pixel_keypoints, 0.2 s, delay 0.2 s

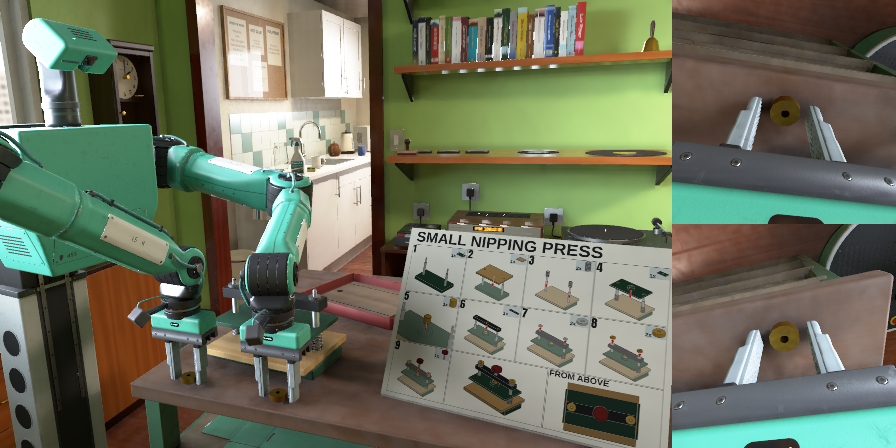R -270 276 992, 3 98 20, -92 -5 39, 46. L -97 285 922, 4 98 22, -92 -5 39, 46. Base. Camera 483, -3 -98 -21

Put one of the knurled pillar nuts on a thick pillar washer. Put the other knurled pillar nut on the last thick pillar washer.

R347630500363724504344719495 L438649500431744496454751505 B500500500
